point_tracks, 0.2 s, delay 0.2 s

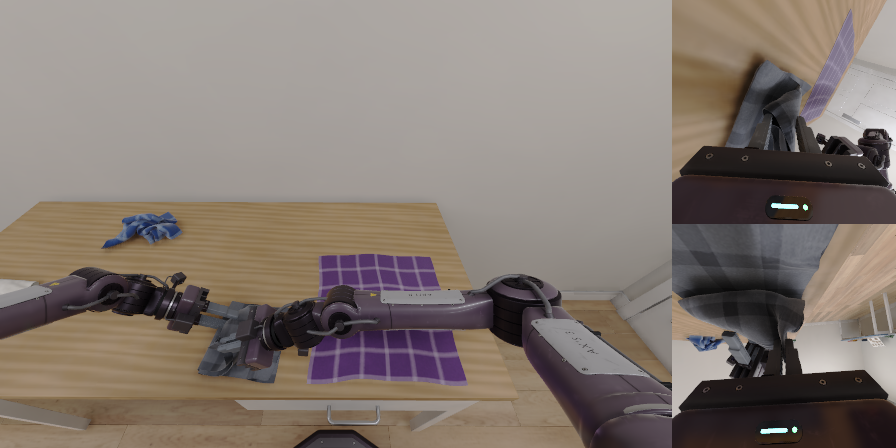R -236 260 541, -86 36 35, 1 71 -70, 4. L -262 236 620, 82 40 41, 56 -74 -37, 34. Base. Head 0 45. Camera 1479, 0 -70 -71
0: (268.2, 332.5, 0.498)
1: (226.8, 338.2, 0.549)
2: (223.4, 349.8, 0.532)
10: (176.2, 305.7, 0.570)
11: (233.2, 312.1, 0.610)
12: (224.4, 325.2, 0.630)
base: (0.000, 0.000, 0.000)
head: (-0.002, 0.786)

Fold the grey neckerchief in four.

0: (268.3, 332.4, 0.499)
1: (226.9, 337.9, 0.550)
2: (223.5, 349.8, 0.532)
10: (175.5, 306.9, 0.573)
11: (231.6, 314.2, 0.613)
12: (224.3, 325.3, 0.630)
head: (-0.001, 0.786)
